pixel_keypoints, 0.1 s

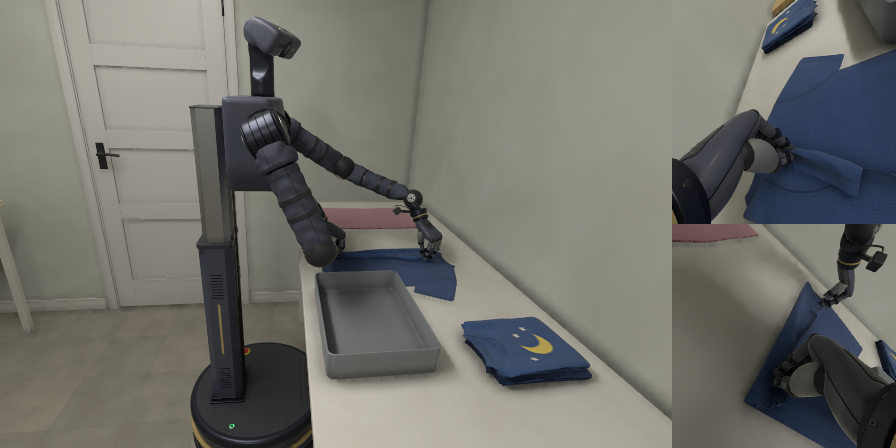R -9 105 1336, -4 93 37, 98 -3 18, 0, tips 15 39 126, 22 51 126, 3 49 125, -12 47 122, -28 49 109. L 335 121 1327, -4 94 35, -58 -30 76, 0, tips 15 -40 125, 21 -52 126, 3 -50 125, -12 -47 122, -28 -49 109. Base. Camera 592, 4 -94 -35

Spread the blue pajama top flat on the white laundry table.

R498494501494537504499537504t504535483i497480491m501493496r500501500l500501500 L591501502585544502589547502t504465483i498520491m502509495r500500500l500500500 B500500500
